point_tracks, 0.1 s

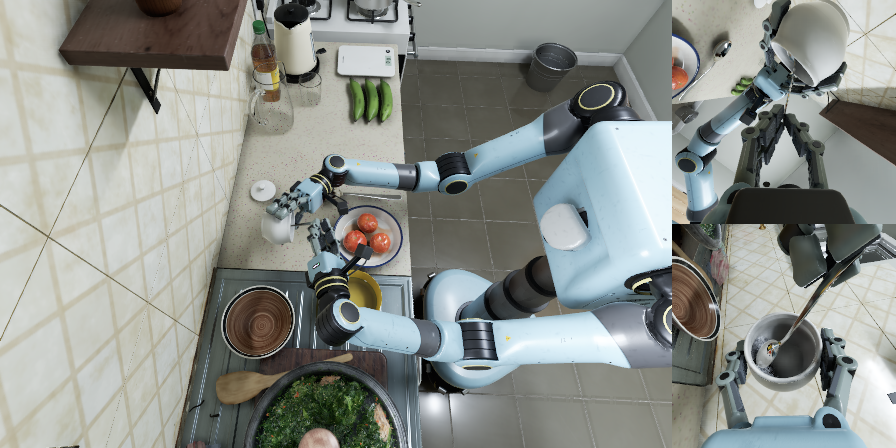R -133 10 831, -56 64 -52, 1 -62 -78, 84. L -39 2 795, -19 -75 63, -64 -39 -66, 2. Camera 965, 1 -48 -88
0: (308.2, 195.4, 0.894)
1: (279.0, 240.8, 0.872)
2: (273.7, 212.5, 0.790)
10: (326.9, 269.9, 0.719)
11: (313.4, 221.8, 0.787)
12: (320.3, 225.8, 0.802)

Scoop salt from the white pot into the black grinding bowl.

0: (308.2, 195.2, 0.893)
1: (278.8, 239.5, 0.868)
2: (274.0, 213.7, 0.793)
10: (327.8, 272.1, 0.729)
11: (313.6, 223.9, 0.795)
12: (318.9, 227.6, 0.809)
